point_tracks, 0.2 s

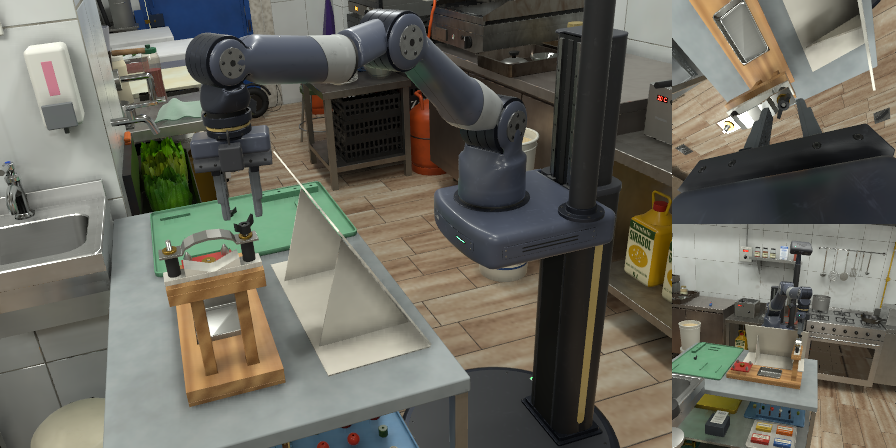R -142 -22 965, 9 90 43, 99 -12 6, 37. Base. Camera 1556, -8 -90 -43
0: (228.8, 132.2, 0.914)
1: (222.4, 210.5, 0.964)
2: (259.9, 206.0, 0.967)
base: (0.000, 0.000, 0.000)

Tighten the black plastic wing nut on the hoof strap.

0: (228.7, 132.2, 0.914)
1: (224.3, 213.8, 0.952)
2: (257.9, 202.8, 0.979)
